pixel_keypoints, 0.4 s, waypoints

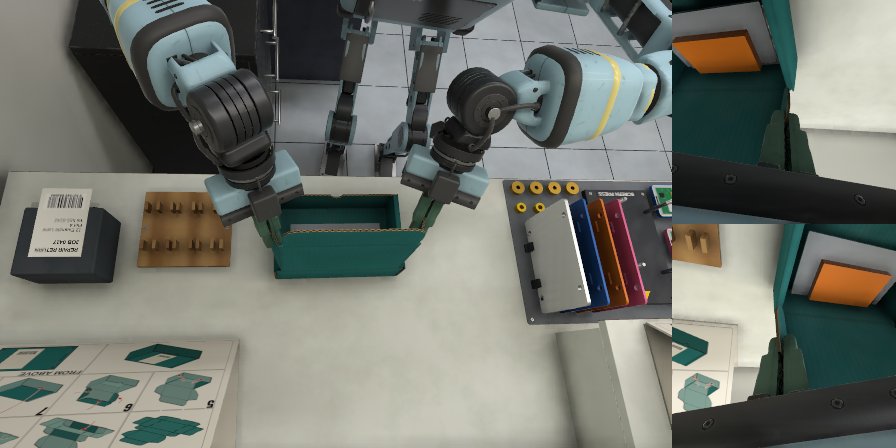R -94 18 592, 9 67 74, 89 -39 25, 2. L 127 9 632, -27 79 54, 94 34 -2, 3. Base. Camera 724, 10 -32 -94

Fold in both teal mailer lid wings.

R444399550438505523451505517 L574389532571498516560499511 B500500500
